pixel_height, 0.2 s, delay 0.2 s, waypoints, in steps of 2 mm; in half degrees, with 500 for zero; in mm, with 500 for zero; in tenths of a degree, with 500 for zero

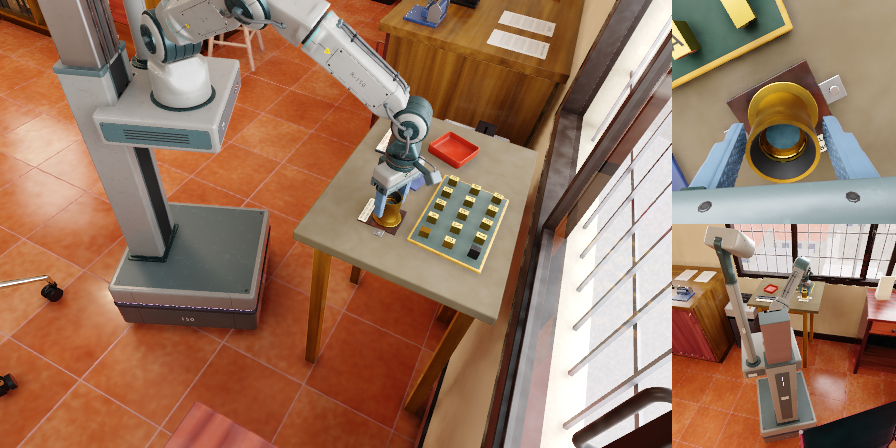R 182 670 689, 0 100 0, -75 0 -66, 62. Base. Camera 1516, 7 73 68, 100 -9 0

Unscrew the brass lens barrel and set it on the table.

R389203423500599500500 B500500500
